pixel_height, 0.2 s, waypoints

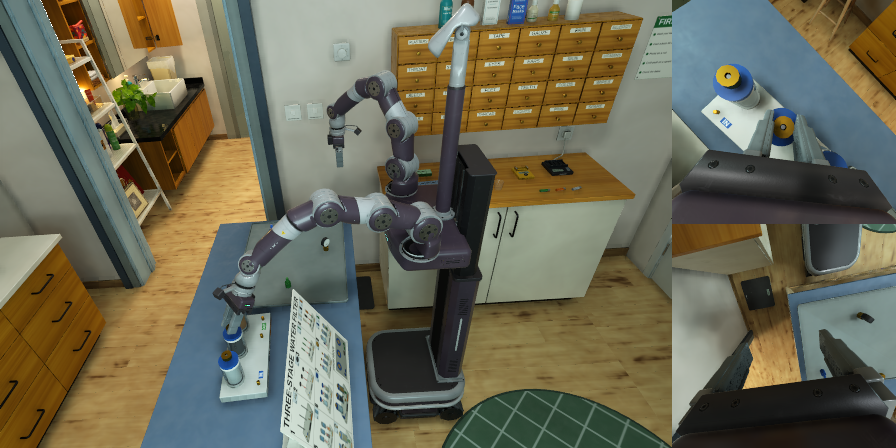R -35 815 1607, 0 100 0, 3 0 -100, 94. L -387 952 800, -41 85 -33, -63 0 78, 29. Base. Camera 1111, -4 59 81, 100 6 0

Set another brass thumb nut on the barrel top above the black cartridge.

R339158296500500501500 L229325159500500500508 B500500500
